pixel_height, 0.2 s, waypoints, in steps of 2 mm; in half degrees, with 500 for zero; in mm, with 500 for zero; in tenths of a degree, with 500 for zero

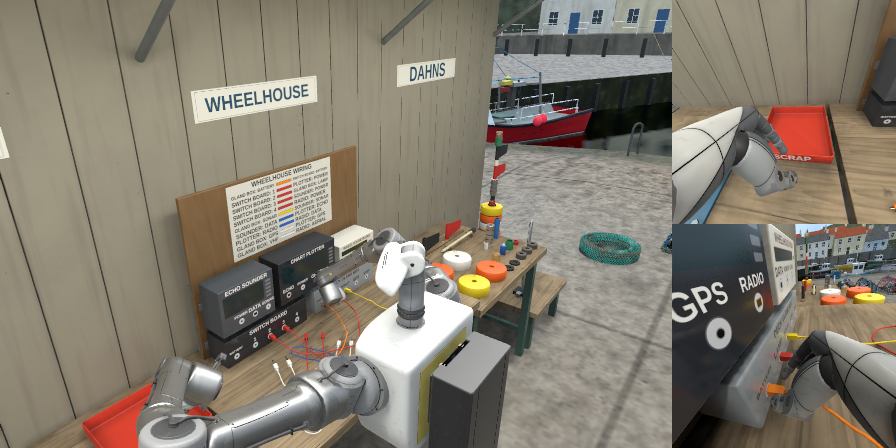R -70 1108 1783, -46 76 46, 71 0 71, 15, tips 15 28 134, 16 71 135, 7 47 71, -11 45 64. L -398 915 975, 12 91 41, 97 -1 -26, 16, tips 15 -28 134, 16 -74 136, 6 -47 80, -11 -43 71. Base. Camera 1168, -1 38 92, 100 3 0

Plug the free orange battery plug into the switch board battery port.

R329299041500500500502t500499501i500502501m500500504r500499506 L195404126500500500499t500500500i500500500m500500500r500500500 B500500500
